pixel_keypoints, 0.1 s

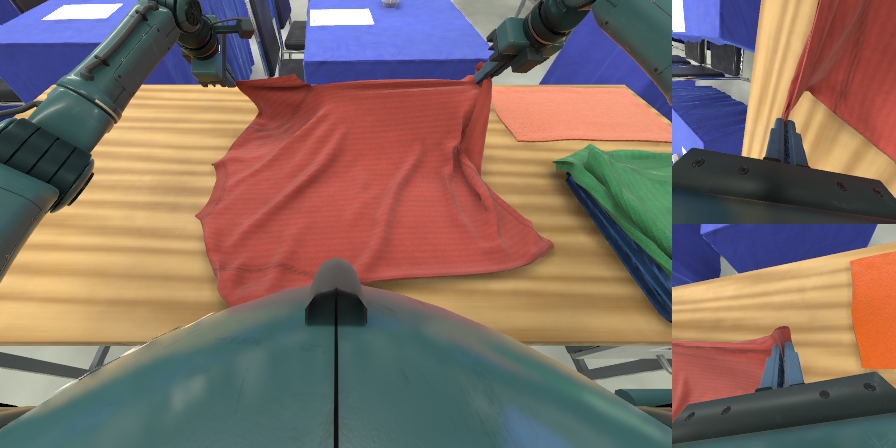R 309 -309 565, -21 9 97, 97 -7 22, 4. L -241 -328 613, 1 1 100, 1 100 -1, 3. Base. Head 0 54. Camera 1217, 0 -59 -81

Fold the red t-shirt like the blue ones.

R718183430652261446660260444 L369223487395285490395273490 B500500500 E500500
